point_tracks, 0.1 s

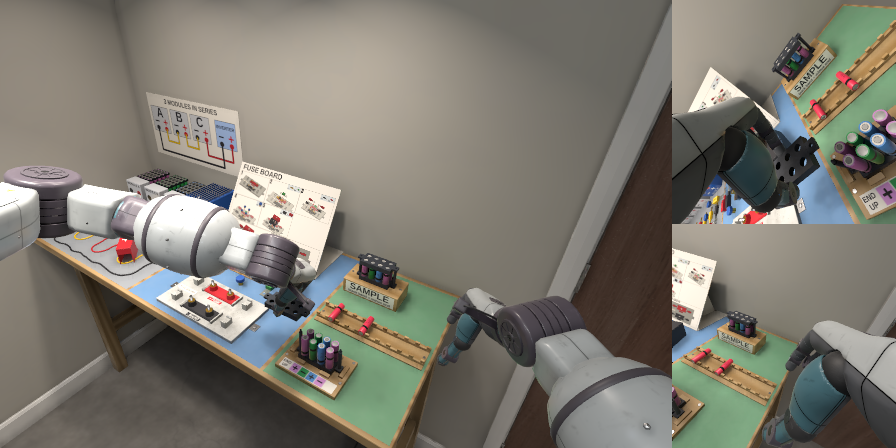R 226 222 733, -35 68 65, 39 -53 76, 56, tips 21 5 153, 21 110 155, 9 54 93. L -118 190 899, -34 71 61, -49 42 -76, 27, tips 21 -25 153, 22 -88 155, 9 -56 79. Base. Camera 1622, 4 -86 -50
0: (486.0, 302.4, 0.655)
1: (445.8, 349.9, 0.704)
2: (451.8, 320.9, 0.762)
3: (0.021, 0.005, 0.153)
4: (0.021, 0.110, 0.155)
5: (0.009, 0.054, 0.093)
10: (300.6, 269.5, 0.825)
11: (280.8, 306.5, 0.881)
12: (292.1, 295.4, 0.917)
13: (0.021, -0.025, 0.153)
14: (0.022, -0.088, 0.155)
15: (0.009, -0.056, 0.079)
base: (0.000, 0.000, 0.000)

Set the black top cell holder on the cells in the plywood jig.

0: (486.2, 302.4, 0.655)
1: (446.0, 349.8, 0.704)
2: (452.0, 320.8, 0.762)
4: (0.021, 0.109, 0.154)
5: (0.009, 0.054, 0.092)
10: (320.6, 280.0, 0.797)
11: (300.8, 315.4, 0.859)
12: (308.4, 307.4, 0.882)
13: (0.022, -0.043, 0.150)
14: (0.024, -0.072, 0.151)
15: (0.009, -0.055, 0.080)
